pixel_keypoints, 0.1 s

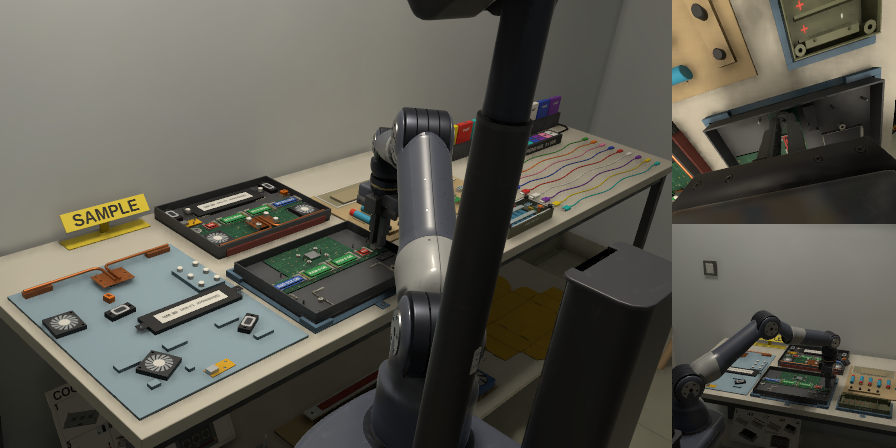R 92 33 1704, -11 89 44, 72 37 -59, 11. Base. Camera 809, 10 -89 -44

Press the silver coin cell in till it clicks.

R547447500537518498543524502 B500500500
